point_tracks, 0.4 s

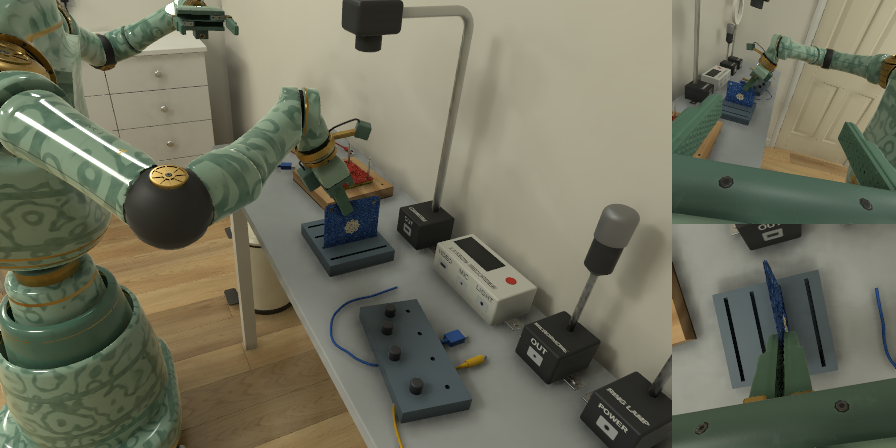R 16 -33 859, 36 67 65, 41 51 -75, 4. L -292 -451 1074, 44 57 -70, -89 16 -43, 110. Base. Camera 558, 4 -83 -55
0: (318.9, 155.4, 0.780)
1: (340.7, 202.0, 0.867)
2: (346.2, 208.2, 0.850)
10: (196.7, 14.9, 1.158)
11: (179.6, 27.7, 1.046)
12: (236.2, 28.6, 1.102)
base: (0.000, 0.000, 0.000)

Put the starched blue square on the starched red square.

0: (319.1, 147.2, 0.772)
1: (341.6, 195.5, 0.858)
2: (346.2, 200.7, 0.843)
10: (196.7, 15.0, 1.158)
11: (179.6, 27.7, 1.046)
12: (236.2, 28.6, 1.102)
